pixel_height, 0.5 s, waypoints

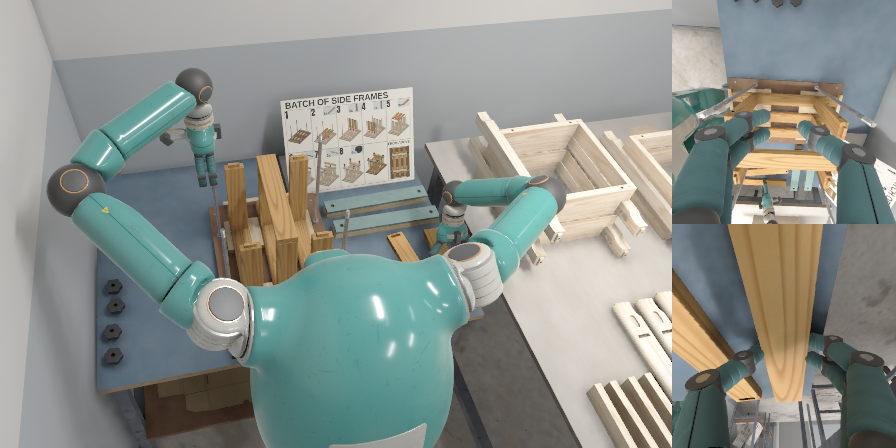R 414 1337 1003, 8 95 -30, 97 0 24, 44, tips 0 -30 145, 12 31 146, -12 31 147. L -230 940 934, 0 100 0, -25 0 97, 30, tips 0 24 145, 12 -23 147, -12 -23 147. Base. Camera 1360, 5 76 65, 100 -7 0

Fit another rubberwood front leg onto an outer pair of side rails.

R449245109500500501485t500524492i500482496m500481495 L205172420500500500501t500500500i500500500m500499500 B500500500
